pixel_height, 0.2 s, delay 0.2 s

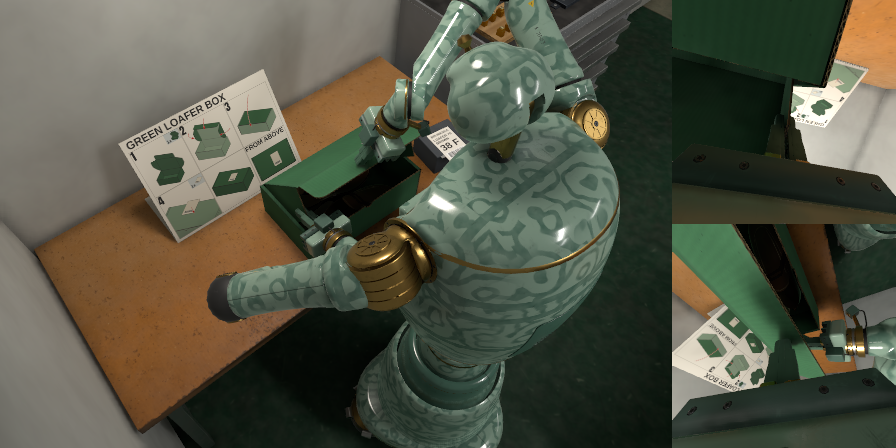R 46 892 780, -42 90 7, 36 24 -90, 0. L -92 1021 725, -62 20 76, -77 1 -64, 2. Base. Camera 1189, -1 83 56, 100 1 0

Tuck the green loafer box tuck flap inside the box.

R359169255500500500500 L301212167496500500498 B500500500
